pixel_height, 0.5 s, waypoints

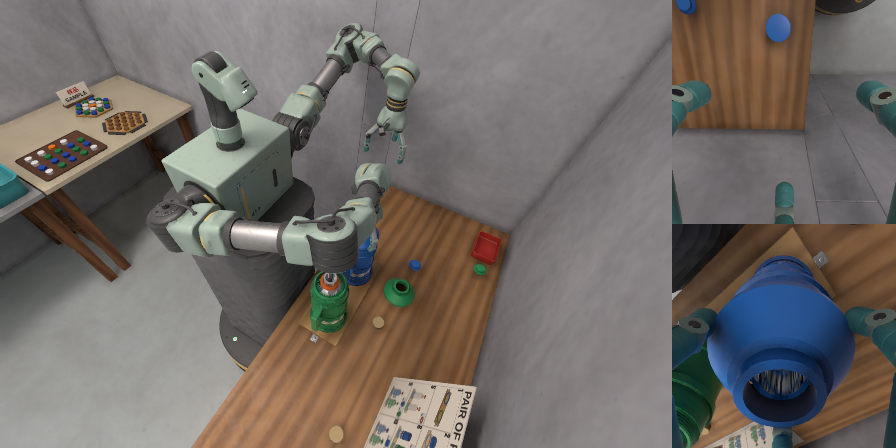R 120 777 593, 0 100 1, 99 0 -14, 104, tips 0 -62 147, 53 27 147, -51 28 147. L 198 627 838, 0 100 0, -100 0 -2, 120, tips 0 68 147, 59 -34 147, -59 -34 147. Base. Camera 1025, 3 78 63, 100 -4 0

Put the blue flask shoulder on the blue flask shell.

R362233246500500500508t500495500i504502500m496502500 L386147399500500500501t500500500i500500500m499500500 B500500500
